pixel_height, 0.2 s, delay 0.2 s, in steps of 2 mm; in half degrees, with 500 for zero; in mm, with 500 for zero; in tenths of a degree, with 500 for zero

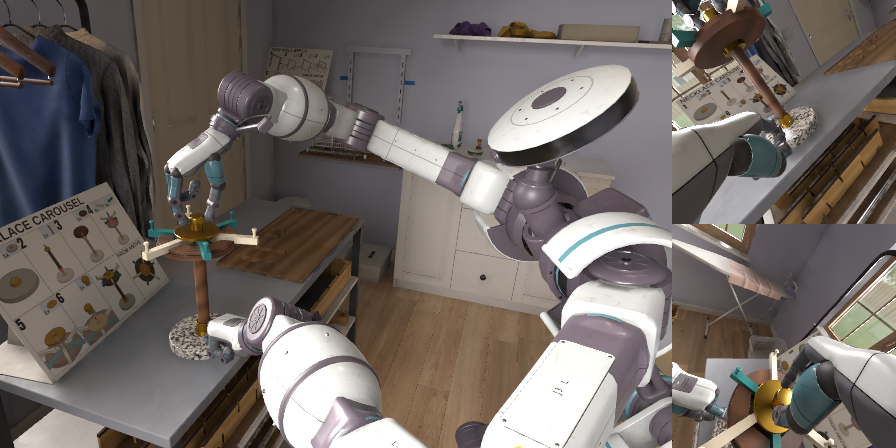R -263 353 905, -1 100 -1, -85 -1 -52, 18, tips 20 32 154, 23 84 155, 9 55 88. L -193 639 799, -20 97 17, 76 26 -60, 0, tips 45 -96 117, 40 -137 149, 8 -50 80. Base. Camera 1469, 1 37 93, 100 -4 0

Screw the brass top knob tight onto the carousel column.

R195214557500500500486t480511500i519490500m500500500 L226372409496500496500t500500501i499513504m500500500 B500500500
